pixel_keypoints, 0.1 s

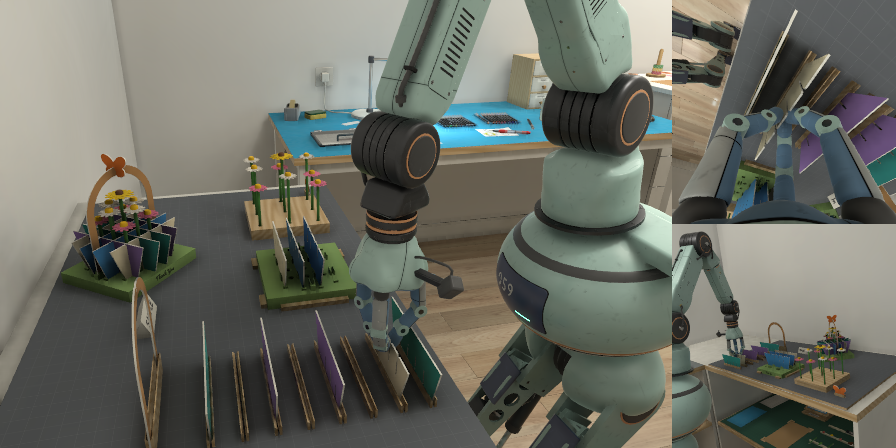R 63 147 693, -1 91 41, -97 9 -22, 0, tips 0 -9 146, 6 4 145, -5 4 146. Base. Camera 486, 0 -91 -41

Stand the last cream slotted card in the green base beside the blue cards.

R551529496562651499532657493t500520487i477486481m525485480 B500500500
